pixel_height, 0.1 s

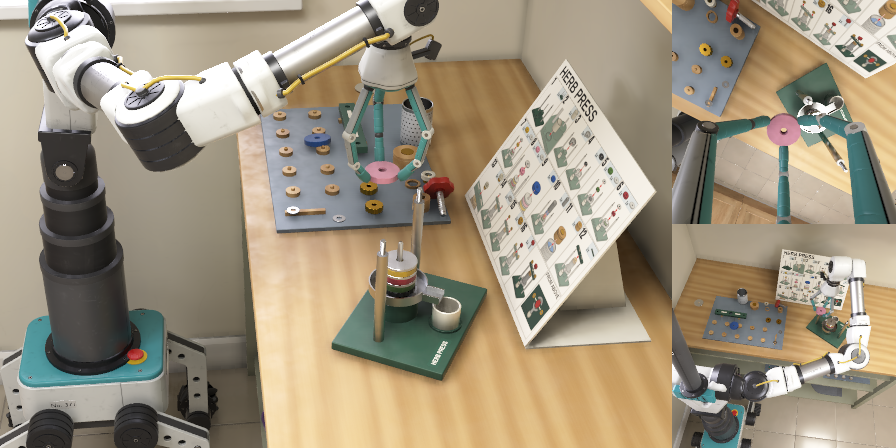R 82 810 1377, 0 100 1, 12 1 -99, 46, tips 0 -29 199, 25 14 199, -26 15 199. Base. Camera 1025, 1 55 83, 100 -2 0

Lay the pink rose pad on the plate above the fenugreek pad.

R398193209499500500485t500508498i490493497m511493497 B500500500
